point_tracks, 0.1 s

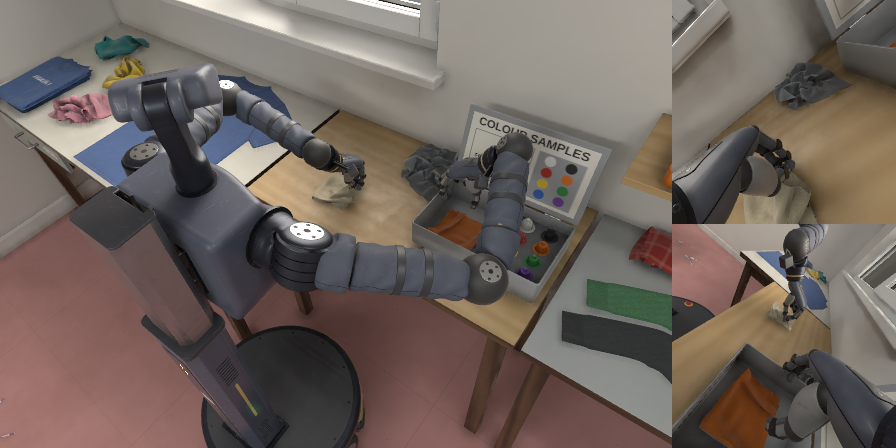R 312 -64 1188, 11 66 74, -76 -42 49, 59, tips 15 10 125, 24 84 126, 6 84 125, -10 40 66, -21 39 59. L 56 -109 1372, 13 66 74, -65 62 -44, 0, tips 16 -50 120, 24 -54 125, 5 -48 121, -10 -43 56, -22 -42 51. Base. Camera 1006, -11 -66 -75
0: (462.7, 161.7, 1.098)
1: (472.7, 203.9, 1.168)
2: (444.9, 191.5, 1.207)
3: (0.015, 0.010, 0.125)
4: (0.024, 0.084, 0.126)
5: (0.006, 0.084, 0.125)
6: (-0.010, 0.040, 0.066)
7: (-0.021, 0.039, 0.059)
10: (349.7, 154.0, 1.284)
11: (351.9, 187.8, 1.368)
12: (356.2, 183.8, 1.377)
13: (0.016, -0.050, 0.120)
14: (0.024, -0.054, 0.125)
15: (0.005, -0.048, 0.121)
16: (-0.010, -0.043, 0.056)
17: (-0.022, -0.042, 0.051)
base: (0.000, 0.000, 0.000)

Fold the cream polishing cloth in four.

0: (462.7, 161.6, 1.098)
1: (472.7, 203.9, 1.168)
2: (444.9, 191.5, 1.207)
4: (0.024, 0.083, 0.126)
5: (0.006, 0.084, 0.126)
10: (347.5, 149.4, 1.276)
11: (349.7, 183.5, 1.361)
12: (354.3, 179.7, 1.369)
13: (0.019, -0.065, 0.112)
14: (0.021, -0.042, 0.120)
15: (0.005, -0.045, 0.120)
16: (-0.010, -0.042, 0.056)
17: (-0.021, -0.041, 0.052)
base: (0.000, 0.000, -0.001)
